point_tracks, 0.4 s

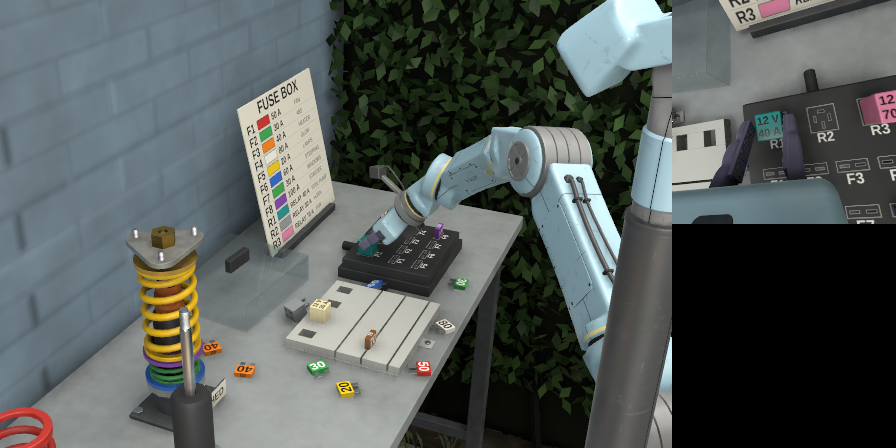R 71 21 1648, -66 50 57, 41 -40 82, 34. Base. Camera 819, 1 -90 -44
0: (417.1, 201.7, 1.580)
1: (367.2, 239.9, 1.626)
2: (377.6, 228.3, 1.670)
base: (0.000, 0.000, 0.000)

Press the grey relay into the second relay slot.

0: (394.5, 190.2, 1.538)
1: (354.1, 239.4, 1.587)
2: (361.3, 222.0, 1.632)
